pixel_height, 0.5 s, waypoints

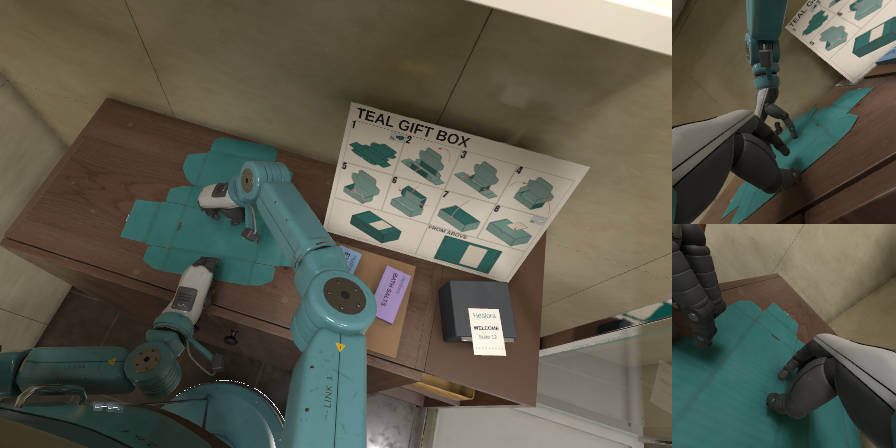R -176 780 374, 0 100 1, -95 0 30, 13, tips 15 27 124, 15 66 126, 7 43 74. L -181 772 246, 9 84 54, -12 55 -83, 12, tips 15 -28 124, 15 -67 125, 6 -43 74. Base. Camera 797, 8 90 43, 100 -8 0

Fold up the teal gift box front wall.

R226223003498499497501t500500500i501500500m500500500 L214267023500500500501t500500500i500500500m500500500 B500500500
